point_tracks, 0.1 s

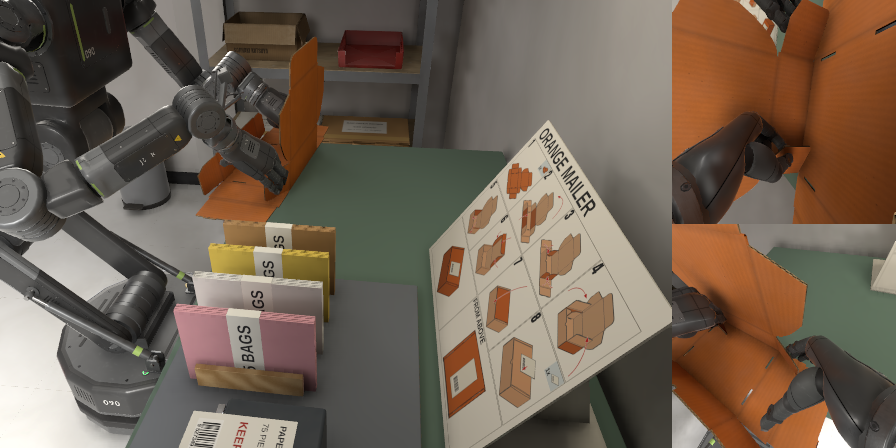R -173 -113 1012, -24 32 92, 96 24 17, 96, tips 15 -12 123, 21 107 124, 4 106 126, -12 107 122, -28 104 102. L -87 -206 1195, 49 49 72, -64 -35 68, 0, tips 16 -41 122, 17 -53 123, 7 -45 63, -10 -43 56, -22 -41 51. Base. Camera 1370, 1 -83 -56
0: (257.6, 141.4, 0.902)
1: (224.1, 161.4, 1.002)
2: (279.1, 175.8, 1.022)
3: (0.015, -0.012, 0.123)
4: (0.021, 0.107, 0.124)
5: (0.004, 0.106, 0.126)
6: (-0.012, 0.107, 0.122)
7: (-0.028, 0.104, 0.102)
10: (270.9, 106.3, 1.108)
11: (297.1, 137.8, 1.201)
12: (301.9, 139.7, 1.188)
13: (0.016, -0.041, 0.122)
14: (0.017, -0.053, 0.123)
15: (0.007, -0.045, 0.063)
16: (-0.010, -0.043, 0.056)
17: (-0.022, -0.041, 0.051)
base: (0.000, 0.000, 0.000)

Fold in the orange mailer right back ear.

0: (253.6, 139.6, 0.917)
1: (224.2, 154.4, 1.024)
2: (277.2, 171.8, 1.038)
5: (0.004, 0.105, 0.126)
6: (-0.012, 0.106, 0.122)
10: (271.5, 108.8, 1.112)
11: (297.0, 140.2, 1.206)
12: (301.9, 142.2, 1.193)
13: (0.025, -0.066, 0.110)
14: (0.024, -0.023, 0.104)
16: (-0.011, -0.043, 0.055)
